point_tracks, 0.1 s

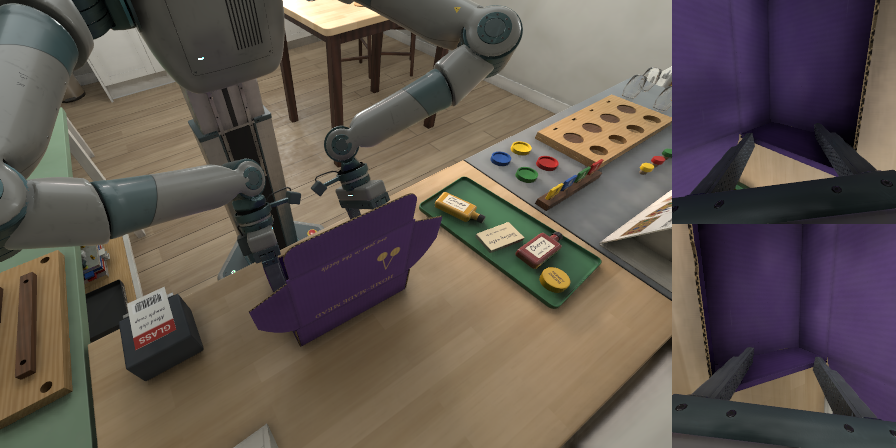R -104 155 683, 27 91 31, 26 24 -93, 95. L 106 62 757, 36 89 27, -49 -7 87, 96. Base. Camera 674, -5 -66 -75
0: (265.3, 246.3, 0.646)
1: (282.0, 285.9, 0.737)
2: (288.6, 311.4, 0.629)
10: (363.2, 202.7, 0.724)
11: (366.4, 246.8, 0.808)
12: (397.5, 253.8, 0.707)
base: (0.000, 0.000, 0.000)

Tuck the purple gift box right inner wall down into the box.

0: (267.4, 255.6, 0.663)
1: (282.7, 293.0, 0.755)
2: (289.3, 319.4, 0.648)
10: (366.3, 207.9, 0.732)
11: (367.0, 248.7, 0.822)
12: (398.3, 259.0, 0.725)
